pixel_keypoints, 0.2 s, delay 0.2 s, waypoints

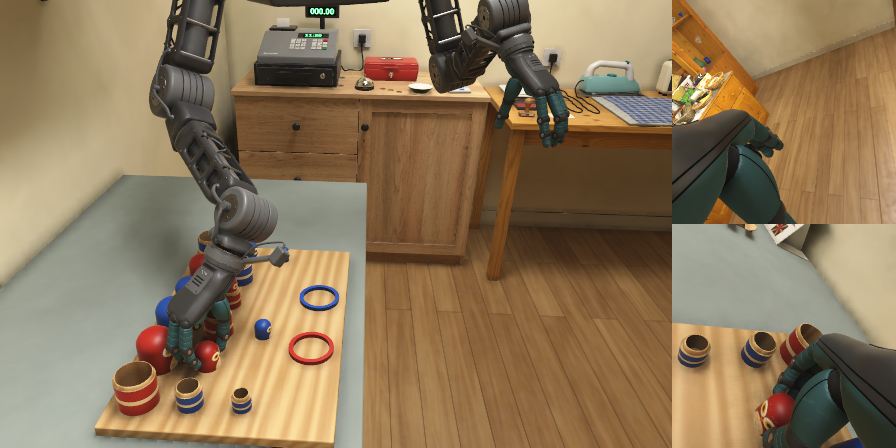R -202 197 821, -1 88 47, -72 32 -62, 32, tips 15 21 125, 24 68 126, 6 68 126, -10 40 66. L 346 -171 981, -1 89 47, -52 -40 75, 96, tips 15 12 123, 21 -106 124, 4 -106 125, -13 -107 122. Base. Camera 1405, 1 -89 -47

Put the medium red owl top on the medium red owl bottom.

R359551487378643482358658494t501518496i499492498m500492496r500500494 L697262500 B500500500
